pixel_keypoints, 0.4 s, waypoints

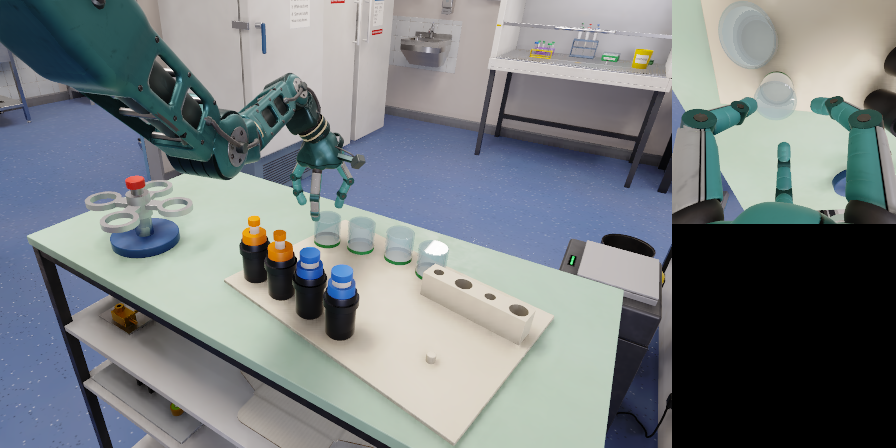R -36 -40 963, -4 88 47, -92 16 -37, 72, tips 0 -44 153, 38 22 152, -38 22 152. Base. Camera 528, 3 -88 -48

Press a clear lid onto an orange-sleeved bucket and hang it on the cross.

R493392502512468503469478501i500500500m500500500 B500500500
